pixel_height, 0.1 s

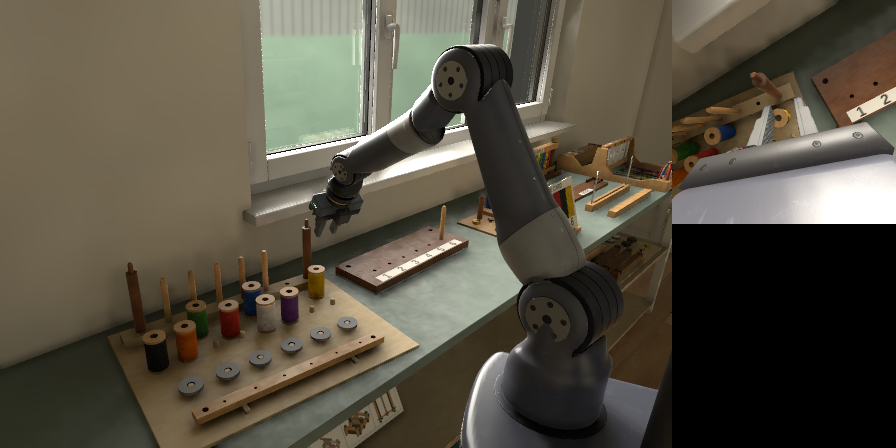R -20 469 1101, -25 85 47, 87 -1 49, 31. Base. Camera 649, 0 38 92, 100 -1 0

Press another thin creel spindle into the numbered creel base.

R303234174498494499500 B500500500
